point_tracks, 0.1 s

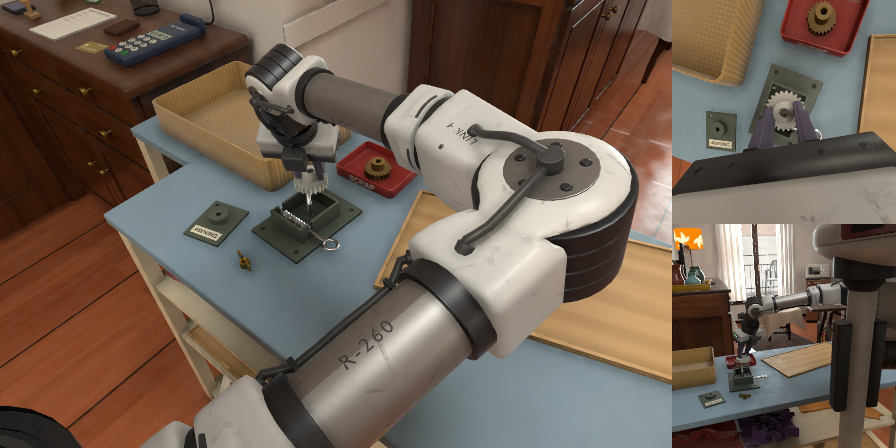R -44 -88 750, 10 38 92, 98 10 -15, 27. Base. Camera 576, -5 -72 -70
0: (295.0, 128.6, 0.639)
1: (294.8, 168.8, 0.753)
2: (322.3, 171.1, 0.746)
base: (0.000, 0.000, 0.000)

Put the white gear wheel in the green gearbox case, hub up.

0: (291.5, 131.7, 0.649)
1: (299.0, 171.8, 0.761)
2: (310.9, 172.6, 0.758)
